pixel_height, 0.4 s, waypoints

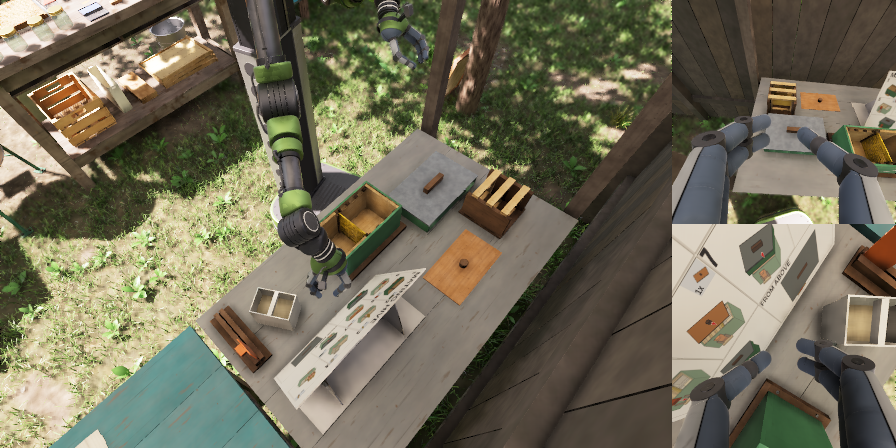R -82 941 390, -10 96 -26, -99 -7 11, 27, tips 0 -23 145, 12 22 147, -12 22 147. L 191 682 989, 58 57 -58, -70 -1 -71, 29, tips 0 23 146, 12 -22 147, -12 -22 147. Base. Camera 1090, -5 84 54, 100 6 0

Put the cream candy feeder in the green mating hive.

R327293145501500500500t500500500i500500500m500500500 L416061407500500500501t500500500i500500500m500500500
